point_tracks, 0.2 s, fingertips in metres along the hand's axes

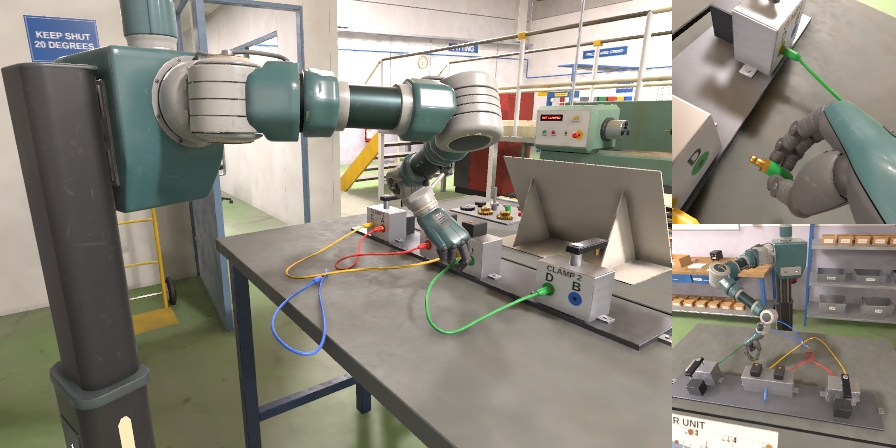R 273 84 988, 23 80 56, 57 35 -74, 8, tips 15 35 123, 23 58 125, 7 58 124, -10 42 56, -22 42 51. Base. Camera 415, -2 -97 -26
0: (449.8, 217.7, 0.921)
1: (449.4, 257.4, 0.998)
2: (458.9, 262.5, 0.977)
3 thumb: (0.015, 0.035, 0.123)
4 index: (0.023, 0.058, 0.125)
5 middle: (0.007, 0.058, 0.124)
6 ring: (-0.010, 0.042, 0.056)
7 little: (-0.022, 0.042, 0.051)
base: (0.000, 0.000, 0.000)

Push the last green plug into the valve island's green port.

0: (444.2, 221.9, 0.944)
1: (447.1, 258.6, 1.024)
2: (452.9, 262.8, 1.008)
3 thumb: (0.018, 0.058, 0.114)
4 index: (0.021, 0.048, 0.121)
5 middle: (0.006, 0.047, 0.118)
6 ring: (-0.010, 0.041, 0.057)
7 little: (-0.021, 0.041, 0.051)
